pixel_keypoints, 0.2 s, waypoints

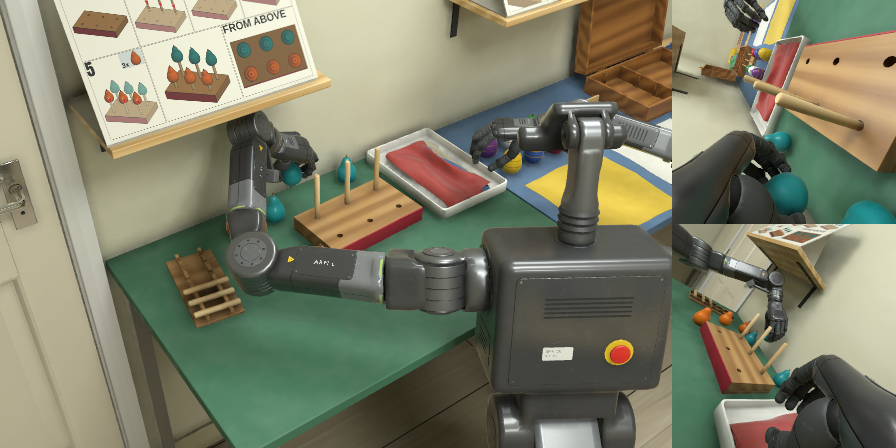R 332 -139 1708, -49 65 57, -86 -44 -25, 26, tips 15 26 125, 21 67 126, 4 68 125, -12 68 122, -27 69 109. L -98 -112 1727, -13 46 88, -93 24 -27, 43, tips 15 -17 125, 21 -74 125, 4 -76 125, -12 -69 122, -28 -71 109. Base. Camera 1083, 0 -78 -62

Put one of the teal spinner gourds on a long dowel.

R680348500656414501637398500t500500500i500501500m500500500r500500500l500500500 L455384483442427488462416485t500489499i500507499m500505499r500499500l500499500
